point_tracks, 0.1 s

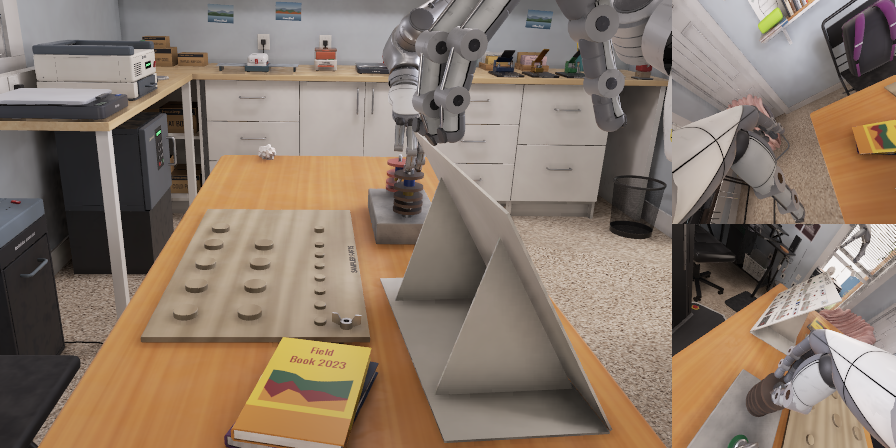R 151 -122 1213, -2 94 34, 1 34 -94, 18, tips 16 33 135, 25 66 135, 6 68 136, -11 43 71. L 118 -70 392, -1 94 34, 96 -8 27, 104, tips 9 10 133, 25 -112 135, 6 -113 135, -11 -113 131. Base. Camera 453, 2 -94 -34
0: (415.8, 99.2, 1.172)
1: (410.6, 158.6, 1.231)
2: (413.1, 163.3, 1.196)
3: (0.016, 0.033, 0.135)
4: (0.025, 0.066, 0.135)
5: (0.006, 0.068, 0.136)
6: (-0.011, 0.043, 0.071)
10: (546.0, -100.4, 0.351)
11: (603.5, 108.4, 0.408)
12: (431.7, 115.3, 0.375)
13: (0.009, 0.010, 0.133)
14: (0.025, -0.112, 0.135)
15: (0.006, -0.113, 0.135)
16: (-0.011, -0.113, 0.131)
base: (0.000, 0.000, 0.000)

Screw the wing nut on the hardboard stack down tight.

0: (416.6, 99.2, 1.173)
1: (412.4, 159.5, 1.224)
2: (413.1, 162.4, 1.203)
3: (0.018, 0.044, 0.132)
5: (0.006, 0.059, 0.132)
6: (-0.011, 0.043, 0.072)
10: (546.8, -100.7, 0.351)
11: (604.2, 108.1, 0.408)
12: (432.4, 114.9, 0.375)
